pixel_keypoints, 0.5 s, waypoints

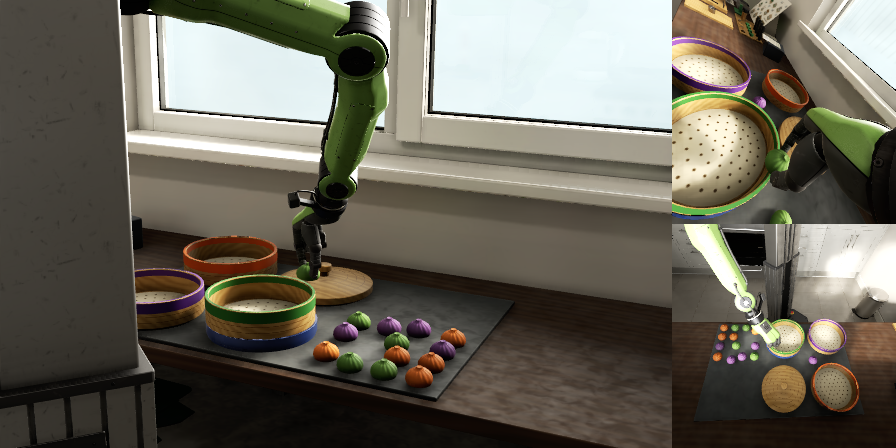R -50 79 1709, 1 96 28, -40 -25 88, 19, tips 16 22 124, 15 70 125, 7 44 67, -10 41 60. Camera 668, 1 -96 -28

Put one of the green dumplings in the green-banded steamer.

R445497496456592500454586494t500505499i501495499m500500500r500500500
